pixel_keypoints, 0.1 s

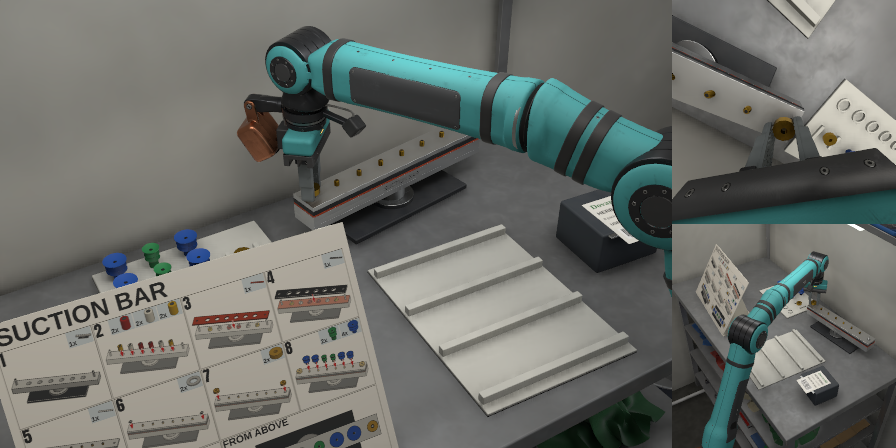R -41 -59 1349, 5 81 59, -24 58 -78, 27. Base. Camera 849, -4 -81 -59

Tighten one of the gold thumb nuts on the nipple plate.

R469348500479441490469447510 B500500500
